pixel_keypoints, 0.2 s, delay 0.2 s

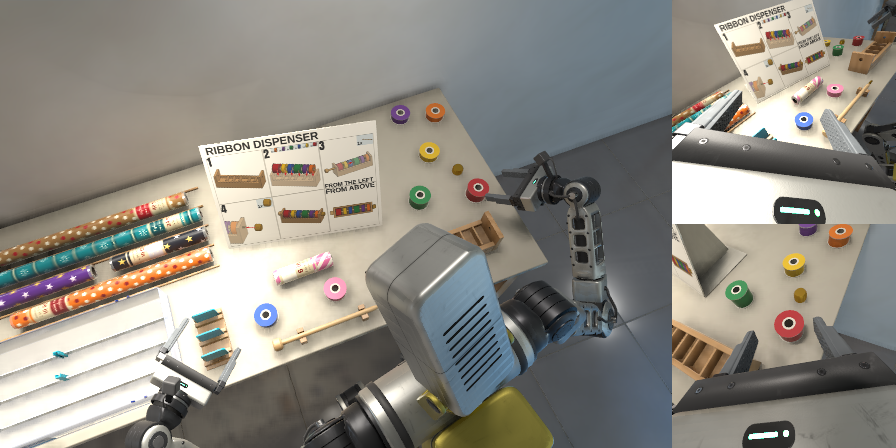R 420 -100 1199, -61 -14 78, 59 -73 33, 78. L -256 235 947, 35 -69 63, 83 54 13, 110. Base. Camera 1145, -4 -44 -90

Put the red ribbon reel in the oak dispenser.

R695450534644464532662426531 L341751500
